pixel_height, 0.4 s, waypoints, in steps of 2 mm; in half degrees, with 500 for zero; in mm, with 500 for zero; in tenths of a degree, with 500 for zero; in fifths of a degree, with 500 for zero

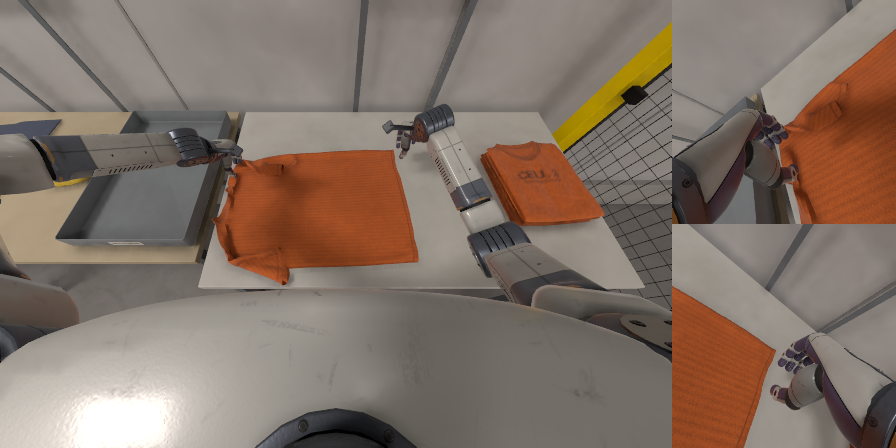R 221 563 568, 1 100 2, 1 -2 100, 30, tips 15 24 124, 21 69 125, 4 70 125, -13 70 121, -27 72 109. L -329 574 499, 0 100 2, 0 2 -100, 42, tips 16 -19 124, 21 -77 125, 4 -76 125, -12 -78 122, -27 -80 109. Base. Head 0 63. Camera 1512, 0 89 45, 100 0 0

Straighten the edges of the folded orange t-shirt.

R391135462500499500501t500500500i500500500m500500501r500500500l499500500 L269148469500500500503t499503501i500500501m500499501l500500500 B500500500 E500499
